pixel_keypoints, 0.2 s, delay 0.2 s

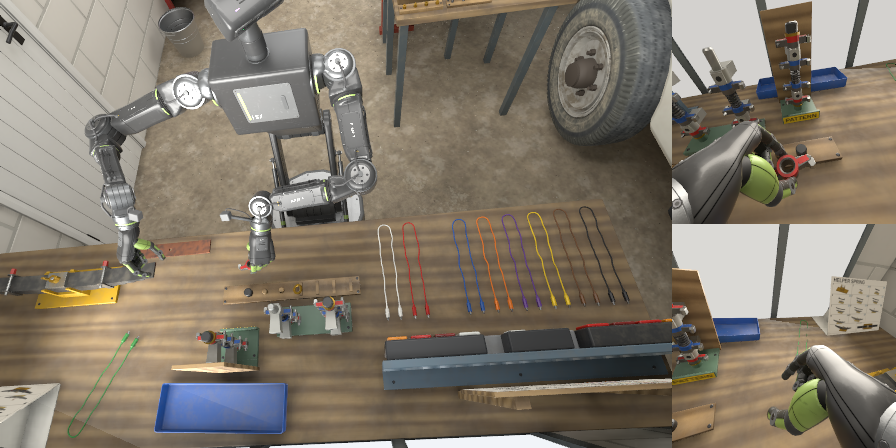R -538 122 1064, 46 56 68, -53 79 -30, 27, tips 15 17 124, 15 76 125, 6 44 74, -10 40 66, -21 39 60. L -268 128 1144, -34 48 81, -25 -87 42, 14, tips 14 -26 124, 16 -66 125, 6 -44 66, -10 -40 58, -21 -39 53. Base. Camera 1167, -11 -40 -91

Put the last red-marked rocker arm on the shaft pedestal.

R283528500325548501312572499t500500500i500500500m500500501r500500500l501500500 L432547406424562415423572419t503483495i502517495m500499496r499498498l500499498 B500500500
